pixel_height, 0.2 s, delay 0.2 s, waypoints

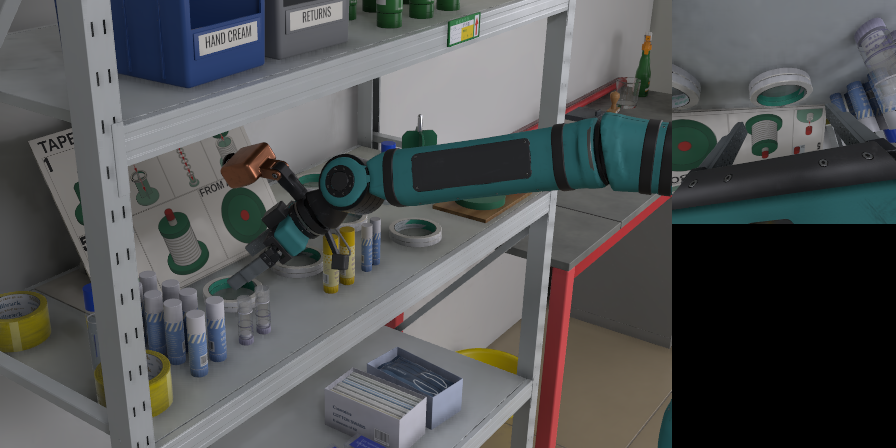R -145 652 1326, -76 64 11, -14 0 -99, 110. Base. Camera 715, 0 40 92, 100 0 0

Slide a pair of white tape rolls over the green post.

R243267055500500500500
